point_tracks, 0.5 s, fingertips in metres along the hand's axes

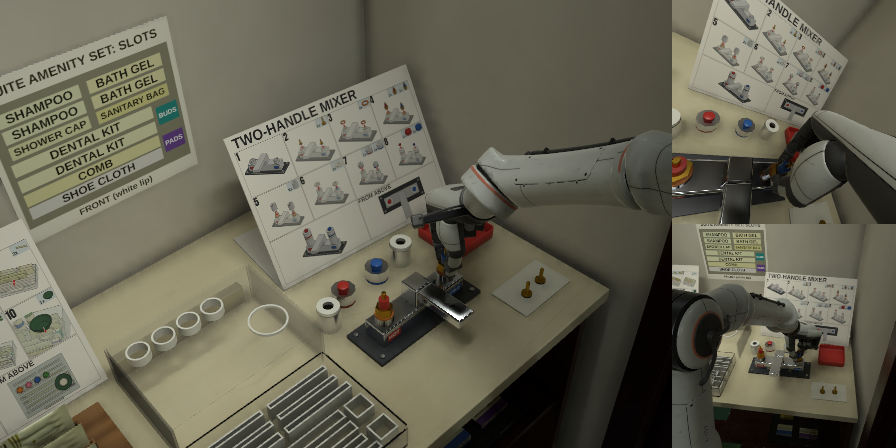R 194 63 1284, 6 77 63, -21 -61 76, 9, tips 22 45 176, 22 86 178, 9 64 89, -14 61 80, -31 60 72. Base. Camera 964, -6 -77 -64
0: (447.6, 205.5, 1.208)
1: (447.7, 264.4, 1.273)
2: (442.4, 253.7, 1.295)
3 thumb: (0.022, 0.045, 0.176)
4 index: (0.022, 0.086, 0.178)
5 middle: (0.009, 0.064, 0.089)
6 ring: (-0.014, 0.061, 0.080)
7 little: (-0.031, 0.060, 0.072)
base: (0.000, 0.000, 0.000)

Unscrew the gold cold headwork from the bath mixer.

0: (448.4, 205.2, 1.208)
1: (448.7, 261.9, 1.277)
2: (441.9, 255.5, 1.291)
3 thumb: (0.024, 0.063, 0.171)
4 index: (0.025, 0.068, 0.172)
6 ring: (-0.015, 0.061, 0.080)
